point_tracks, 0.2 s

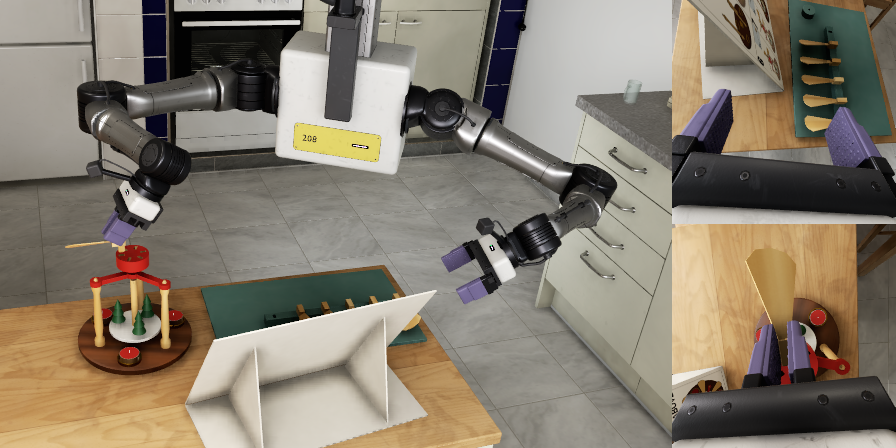R -420 19 1591, -60 78 19, -40 -49 78, 11. L 239 106 1649, -87 47 13, -17 -54 82, 94. Base. Camera 1101, 9 -86 -50
0: (148.5, 183.3, 1.569)
1: (115.0, 237.3, 1.579)
2: (111.8, 229.2, 1.603)
10: (511.5, 248.5, 1.634)
11: (448.4, 260.2, 1.696)
12: (465.2, 294.7, 1.602)
base: (0.000, 0.000, 0.000)

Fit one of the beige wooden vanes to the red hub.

0: (148.9, 183.5, 1.570)
1: (115.4, 237.1, 1.581)
2: (112.5, 230.3, 1.602)
10: (511.6, 248.4, 1.633)
11: (448.5, 260.2, 1.696)
12: (465.2, 294.6, 1.602)
